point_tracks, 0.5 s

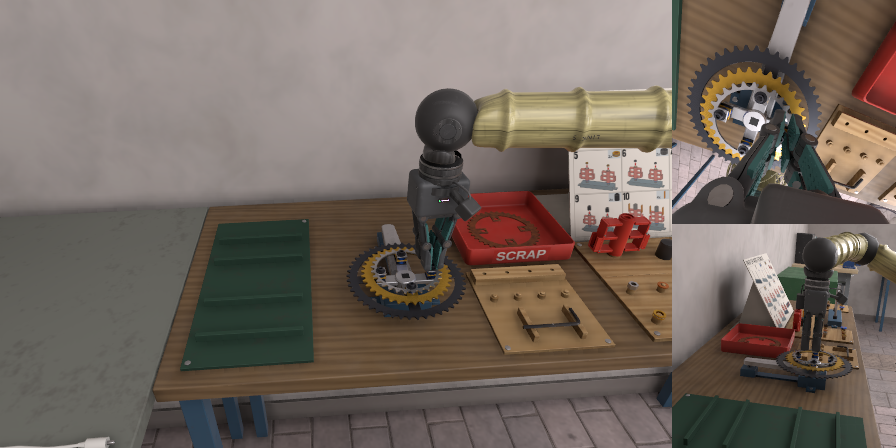R 157 48 773, 1 84 55, 99 -10 13, 8. Camera 558, -2 -84 -55
0: (436.6, 188.9, 0.707)
1: (420.7, 252.6, 0.771)
2: (436.6, 250.9, 0.775)

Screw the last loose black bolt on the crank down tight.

0: (445.6, 191.2, 0.703)
1: (432.6, 251.3, 0.776)
2: (441.9, 256.9, 0.763)
